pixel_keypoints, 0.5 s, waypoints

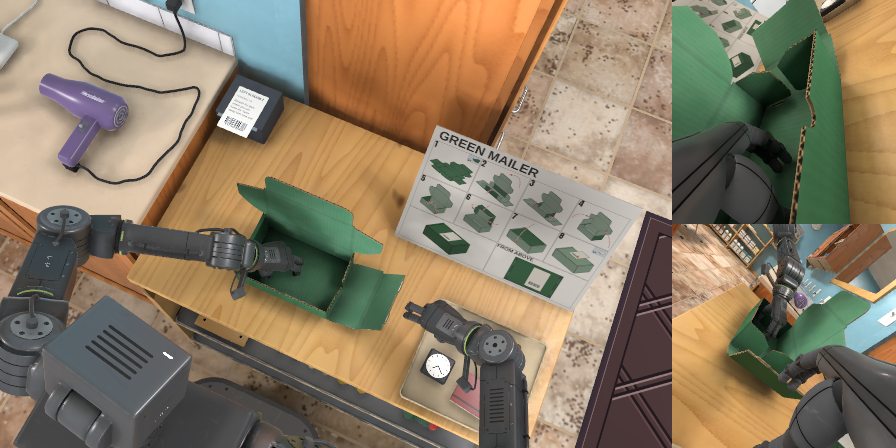R 174 199 1360, -19 12 98, -78 -62 -8, 62, tips 13 2 105, 20 77 106, 5 76 105, -8 34 56, -17 33 50. L -120 107 1492, -1 35 94, -98 20 -9, 46, tips 13 -10 104, 20 -69 105, 5 -68 105, -8 -34 55, -18 -33 50. Base. Camera 2230, 2 -35 -94

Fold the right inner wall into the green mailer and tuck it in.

R598652537596669534563631534t500500500i500500500m500501500r500500501l500500500 L441548507427579506460569507t500500500i500500500m500494501r500500500l500500500 B500500500
